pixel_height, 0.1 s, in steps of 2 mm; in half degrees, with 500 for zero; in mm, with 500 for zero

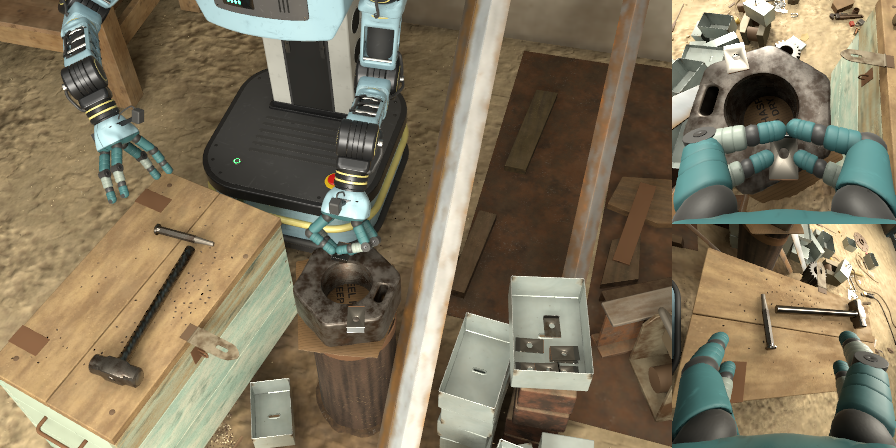R -472 1174 1071, 38 72 -58, -43 -42 -80, 112, tips 19 -66 131, 19 66 131, -19 66 131, -19 -66 131. L -90 1209 887, -21 76 -62, -95 0 32, 0, tips 19 10 105, 19 -6 102, -19 -17 108, -19 17 108. Camera 1647, -6 78 63, 100 8 0

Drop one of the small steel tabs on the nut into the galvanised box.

R139181236500500500500t500500500i500500500m500500500r500500500 L336257224500500500513t500505504i500491507m500504501r500496501
